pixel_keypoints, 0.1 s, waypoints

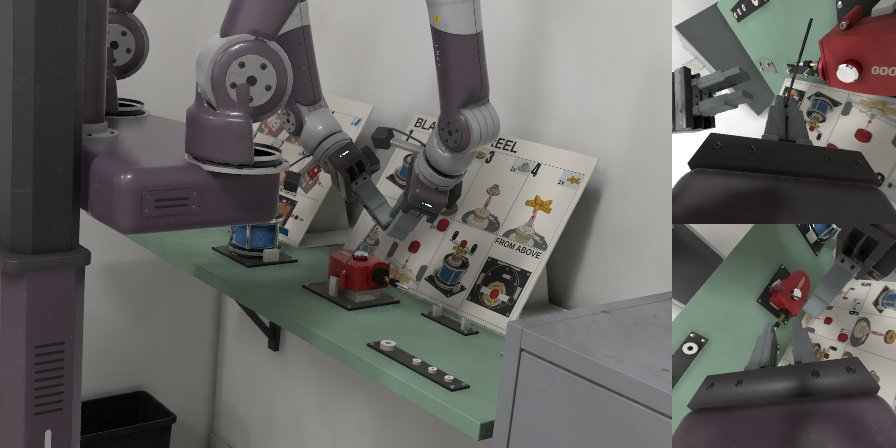R 93 -2 1526, -36 56 75, 16 -75 64, 24. L 78 -9 1603, 57 74 -34, 7 37 92, 6. Base. Camera 511, 8 -97 -24

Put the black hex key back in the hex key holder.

R584428480554515488540477479 L505407495549495492550485496 B501500500
